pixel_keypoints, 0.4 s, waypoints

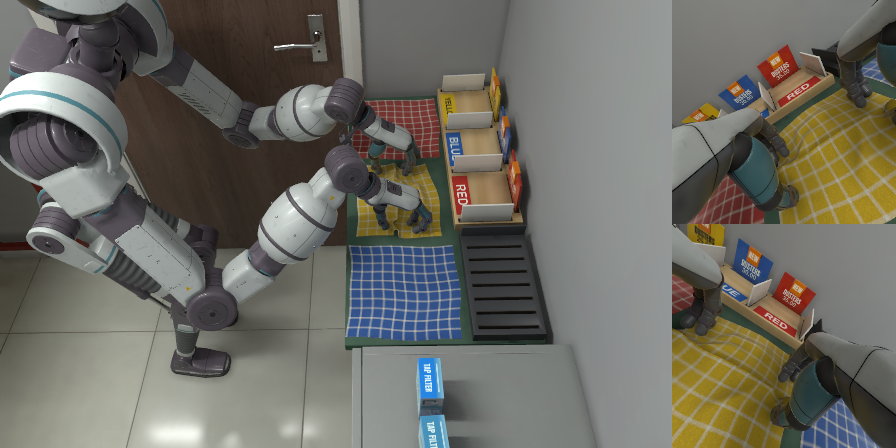R 157 -2 1401, 8 62 78, 100 -2 -9, 47, tips 21 24 154, 30 85 155, 6 99 154. L 156 -149 1518, 9 62 78, -100 3 9, 48, tips 21 -18 153, 30 -88 155, 6 -86 154. Base. Camera 1125, -8 -62 -78

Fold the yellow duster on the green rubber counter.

R562452503556500501568499504t502525494i499482495m500490498 L556369503552418502561418504t502470494i499517496m501509498 B500500500
